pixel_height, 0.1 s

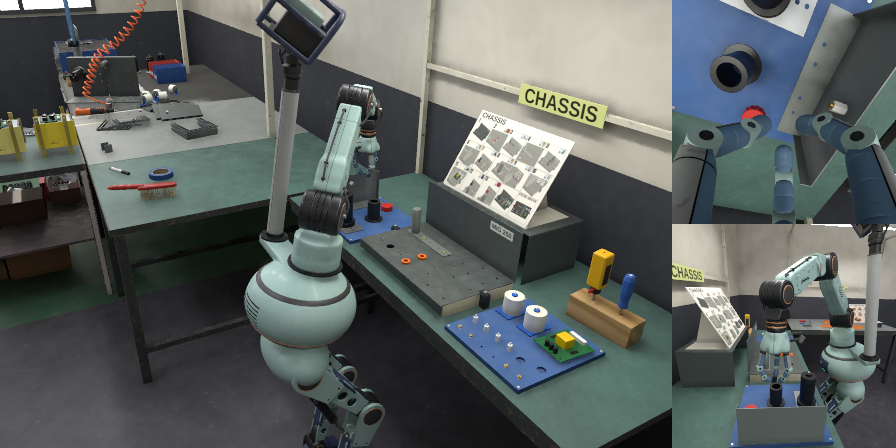R 121 790 2024, -1 100 4, -31 -4 95, 26, tips 0 -21 147, 18 10 147, -18 10 147. Base. Camera 961, 0 45 89, 100 0 0

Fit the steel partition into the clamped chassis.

R362169175500497500501t500500500i500500500m500500500 B500500500
